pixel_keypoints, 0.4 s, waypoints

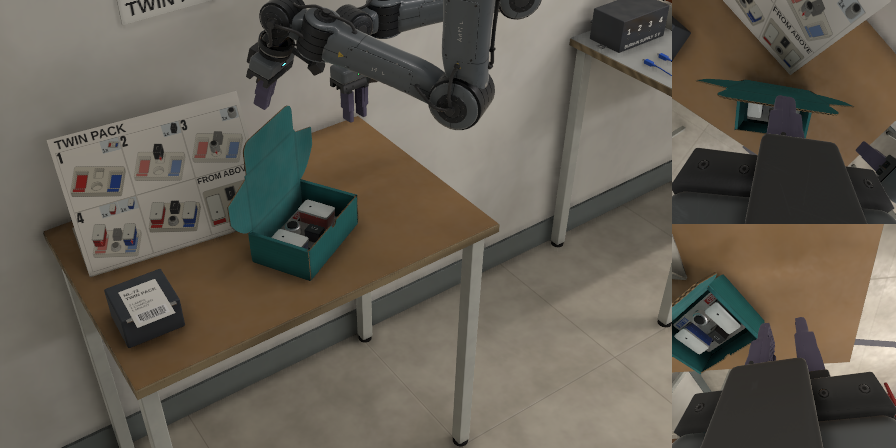R 42 -247 1908, 4 79 61, 79 -39 46, 26. L -148 -248 1726, -25 65 72, 48 -56 68, 0. Base. Camera 1203, -5 -79 -62

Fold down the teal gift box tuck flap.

R516260500 L442271512434335512426343510
